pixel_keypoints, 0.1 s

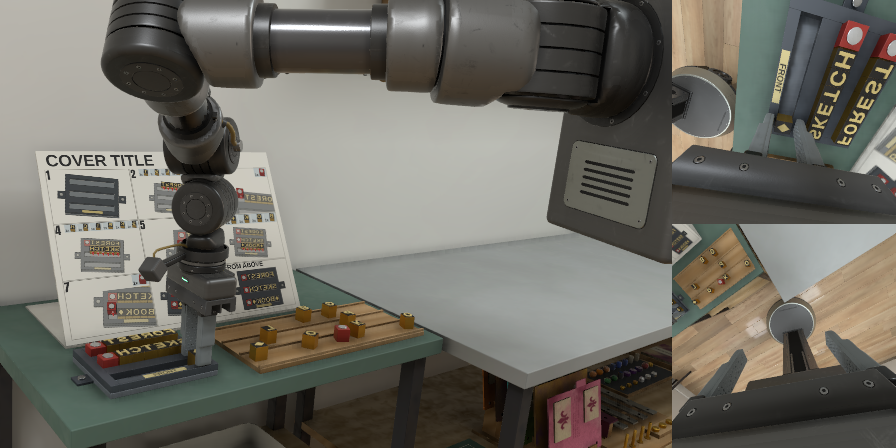R 341 -205 1009, -10 97 21, 92 1 39, 110. L -194 177 985, -10 97 21, -64 -22 74, 29. Camera 430, 10 -97 -21

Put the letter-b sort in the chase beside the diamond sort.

R752154500 L366549495351664498370684493
